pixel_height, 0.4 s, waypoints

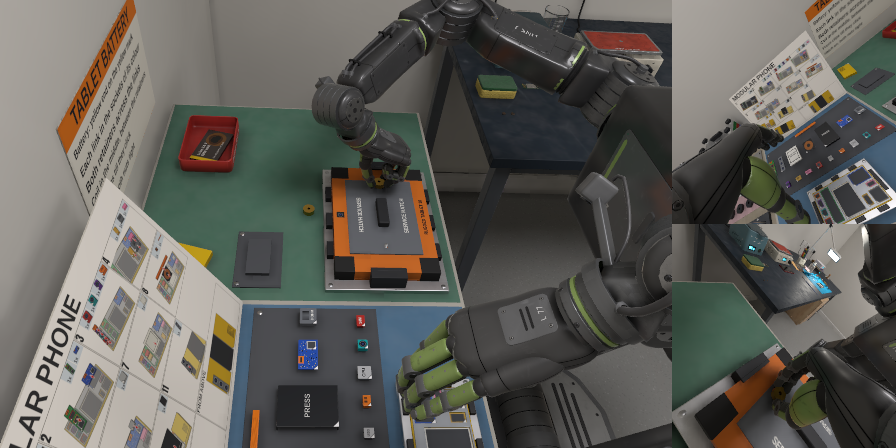R 127 668 751, 1 100 0, 93 -1 38, 13, tips 14 31 124, 24 59 126, 6 59 125, -10 41 64, -21 39 57. L 158 462 243, 0 100 0, 100 0 3, 96, tips 15 12 123, 21 -106 124, 4 -106 125, -13 -107 122, -28 -104 102. Base. Camera 710, 5 73 69, 100 -7 0

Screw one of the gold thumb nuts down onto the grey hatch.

R379179042500603500487t505526490i497485495m499487494r500500496l501501497 L468376248500500500500 B500500500
